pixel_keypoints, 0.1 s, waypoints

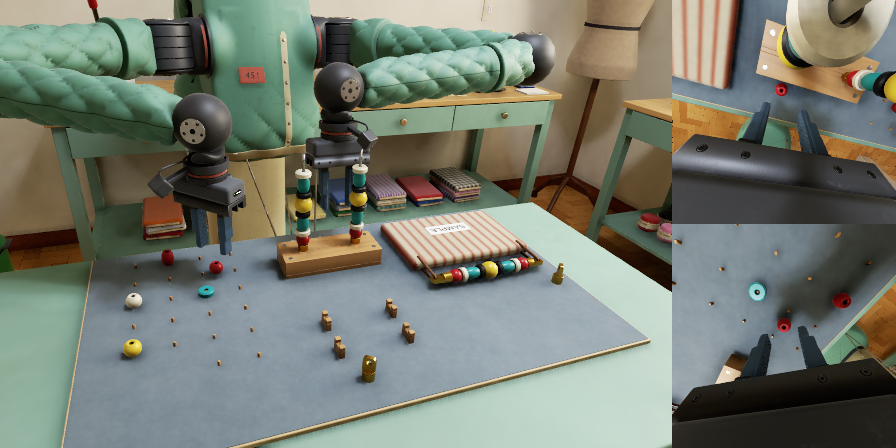R -208 32 828, -4 88 48, -90 -24 37, 39. L 2 -44 930, -1 93 36, -92 13 -37, 39. Camera 500, 4 -88 -48

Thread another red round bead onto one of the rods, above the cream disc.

R372428501392532501364519500 L503391512490487506519482503
